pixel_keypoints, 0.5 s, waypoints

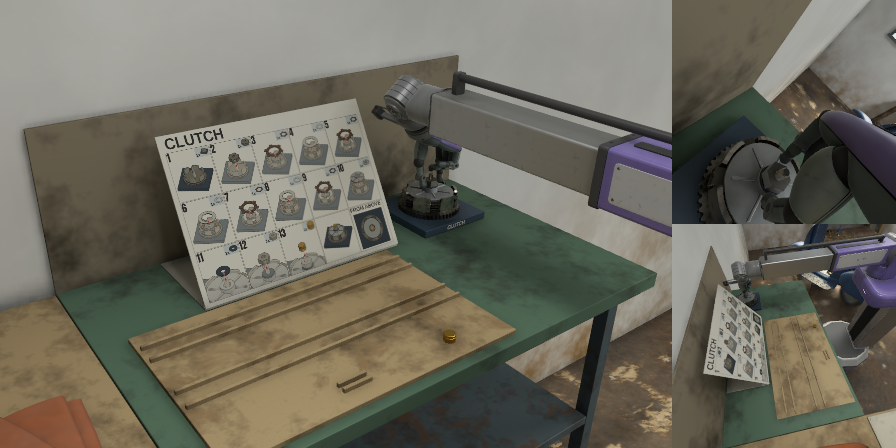R 204 -96 1503, -1 90 44, 75 -29 60, 18, tips 15 21 122, 15 74 123, 7 35 85, -8 31 78, -18 32 70. Base. Camera 656, 1 -90 -44

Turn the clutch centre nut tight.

R597351500593437494594425505t500500500i500501500m500502502r500500500l501501500 B500500500
